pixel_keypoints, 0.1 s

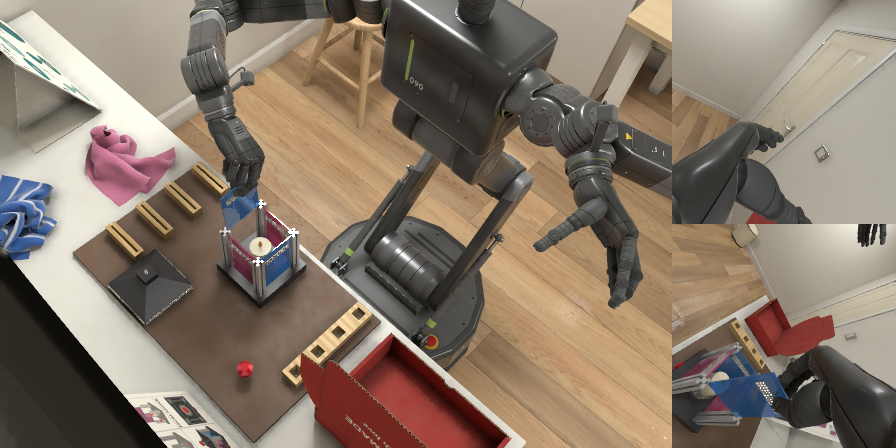R -184 -69 1385, -22 82 53, 80 46 -38, 0, tips 15 40 124, 23 54 125, 6 52 125, -9 40 63, -19 36 60. L 324 60 976, -61 73 -29, -79 -56 26, 96, tips 15 12 123, 21 -106 124, 4 -106 125, -13 -107 122, -28 -104 102. Base. Camera 2205, 5 -55 -84

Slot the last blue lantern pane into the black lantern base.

R412363502t502514495i499493497m500493496r500500500l501500500 L787468500 B500500500
